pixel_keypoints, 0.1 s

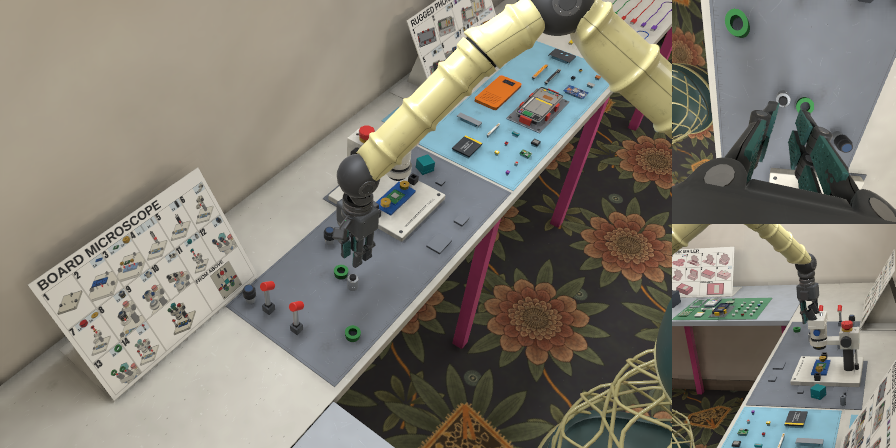R 46 62 1443, 1 68 73, -66 -55 52, 26. Camera 1204, 0 -68 -73

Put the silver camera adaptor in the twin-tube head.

R518501507524563507510547506
